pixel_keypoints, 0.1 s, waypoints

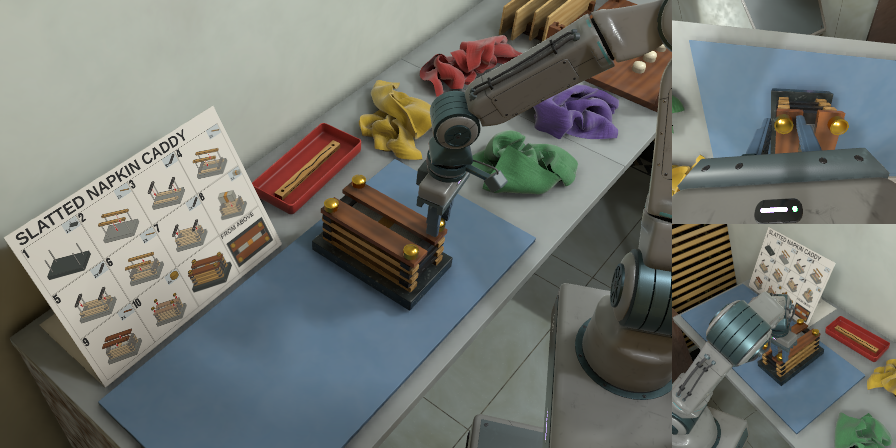R 179 -5 1302, -1 69 73, -52 62 -59, 35. Base. Camera 1091, 0 -68 -73

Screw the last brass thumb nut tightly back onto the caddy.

R609420500604490492598500508 B500500500
